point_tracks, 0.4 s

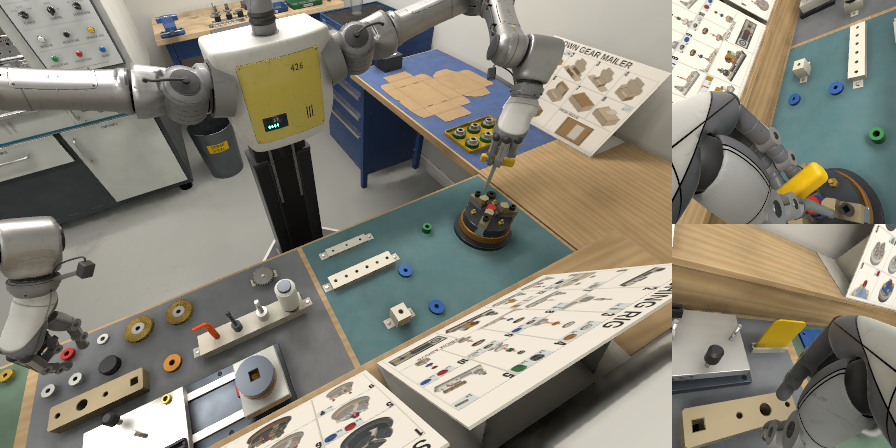R -495 244 575, 7 66 75, -28 73 -62, 10, tips 16 33 135, 17 71 136, 7 47 81, -11 43 71. L 406 -166 776, 14 63 76, 48 -71 51, 9, tips 16 -32 134, 26 -59 136, 7 -57 135, -12 -47 60. Camera 732, -6 -66 -75
0: (18.4, 326.9, 0.485)
1: (78.8, 344.6, 0.585)
2: (65.7, 360.6, 0.566)
3: (0.016, 0.033, 0.135)
4: (0.017, 0.071, 0.136)
5: (0.007, 0.047, 0.081)
6: (-0.011, 0.043, 0.071)
10: (508.6, 115.3, 0.685)
11: (495.7, 154.5, 0.783)
12: (493.3, 161.4, 0.769)
13: (0.016, -0.032, 0.134)
14: (0.026, -0.059, 0.136)
15: (0.007, -0.057, 0.135)
16: (-0.012, -0.047, 0.060)

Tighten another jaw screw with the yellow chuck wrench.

0: (18.5, 327.4, 0.485)
1: (79.0, 345.0, 0.585)
2: (65.8, 361.2, 0.566)
4: (0.017, 0.072, 0.136)
10: (501.6, 115.9, 0.693)
11: (489.6, 155.6, 0.789)
12: (487.7, 160.2, 0.779)
13: (0.022, -0.083, 0.105)
14: (0.019, -0.031, 0.121)
15: (0.005, -0.033, 0.120)
16: (-0.011, -0.046, 0.060)
